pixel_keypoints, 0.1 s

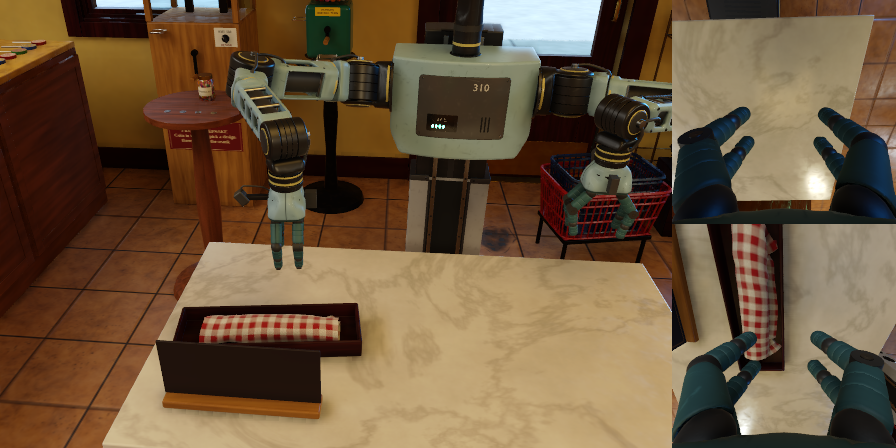R -86 49 1116, 0 87 50, -3 -50 87, 55, tips 18 -36 131, 19 36 131, -19 35 131, -19 -35 131. L 499 3 1165, 0 87 50, 99 6 -11, 70, tips 19 43 131, 19 -43 131, -19 -43 131, -19 43 131. Base. Camera 1606, 0 -87 -50

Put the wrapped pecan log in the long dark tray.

done
